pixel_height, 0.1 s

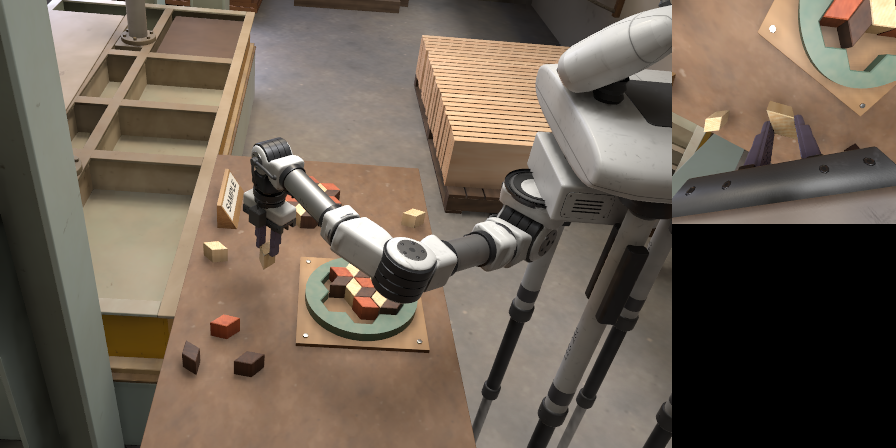R -70 893 1110, -1 100 0, 76 1 -65, 30. Base. Camera 1020, 5 59 80, 100 -9 0

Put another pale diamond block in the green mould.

R293246126500490499470 B500500500
